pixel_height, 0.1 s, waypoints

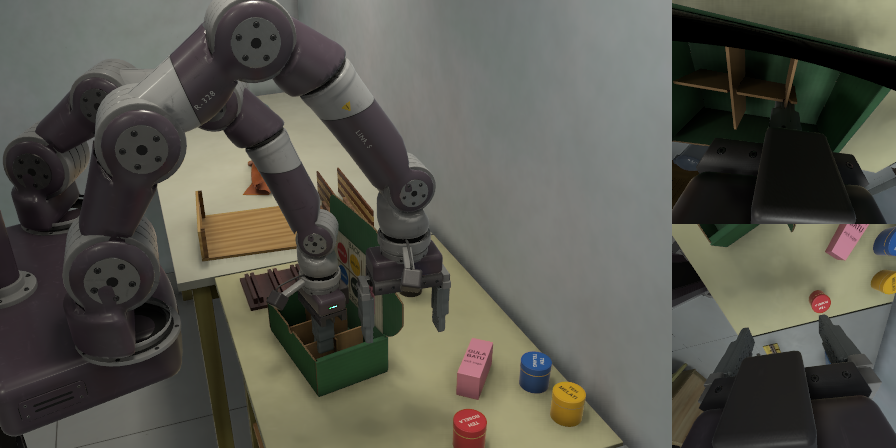R 69 605 821, -1 100 0, 98 1 20, 94. L -56 779 1012, 0 100 0, 45 1 -89, 2. Base. Camera 821, -2 47 88, 100 4 0

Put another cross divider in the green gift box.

R404325214501502500500 L322344038500499500498 B500500500
